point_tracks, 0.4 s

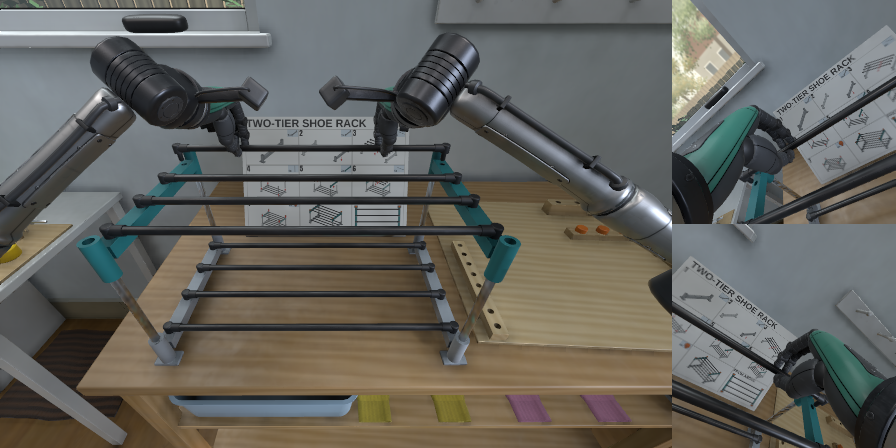R 86 -141 496, 1 47 88, 0 -88 47, 7, tips 15 34 124, 24 56 125, 6 56 124, -10 43 56, -22 42 51. L -174 -141 496, 0 46 89, -1 89 -46, 7, tips 15 -35 124, 25 -56 126, 7 -57 125, -11 -43 56, -22 -41 51. Base. Head 0 27. Camera 469, 0 -80 -60
0: (395.9, 81.5, 0.390)
1: (384.3, 149.2, 0.489)
2: (383.1, 137.8, 0.502)
3: (0.015, 0.034, 0.124)
4: (0.024, 0.056, 0.125)
5: (0.006, 0.056, 0.124)
6: (-0.010, 0.043, 0.056)
7: (-0.022, 0.042, 0.051)
10: (209.7, 82.3, 0.390)
11: (235.5, 149.5, 0.490)
12: (238.1, 138.1, 0.502)
13: (0.015, -0.035, 0.124)
14: (0.025, -0.056, 0.126)
15: (0.007, -0.057, 0.125)
16: (-0.011, -0.043, 0.056)
17: (-0.022, -0.041, 0.051)
base: (0.000, 0.000, 0.000)
head: (0.001, 0.471)

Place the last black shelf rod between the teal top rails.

0: (396.8, 83.5, 0.390)
1: (384.8, 149.2, 0.492)
2: (384.0, 140.7, 0.501)
3: (0.018, 0.051, 0.118)
4: (0.023, 0.049, 0.123)
5: (0.006, 0.048, 0.120)
10: (211.2, 83.6, 0.391)
11: (236.9, 149.1, 0.492)
12: (238.8, 140.5, 0.502)
13: (0.018, -0.053, 0.117)
14: (0.022, -0.046, 0.123)
15: (0.006, -0.050, 0.122)
17: (-0.021, -0.041, 0.051)
